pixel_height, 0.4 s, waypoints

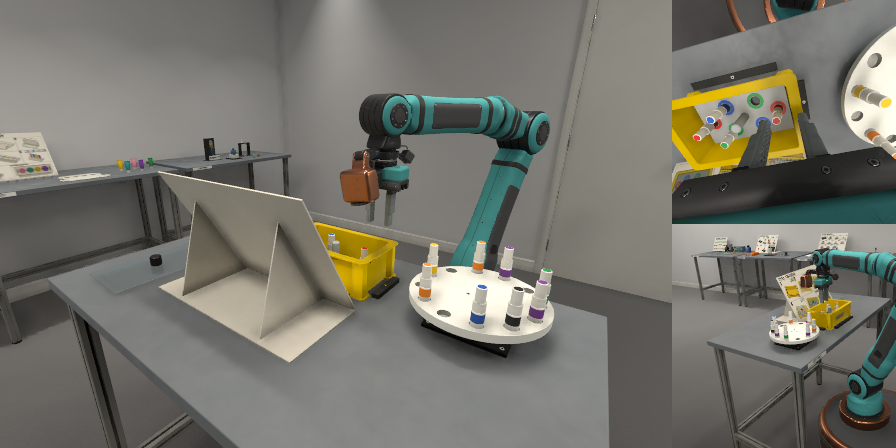R 99 228 740, -1 100 1, 80 1 -60, 36. Camera 386, 0 31 95, 100 0 0

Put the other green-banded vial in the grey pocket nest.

R453228169499500499500
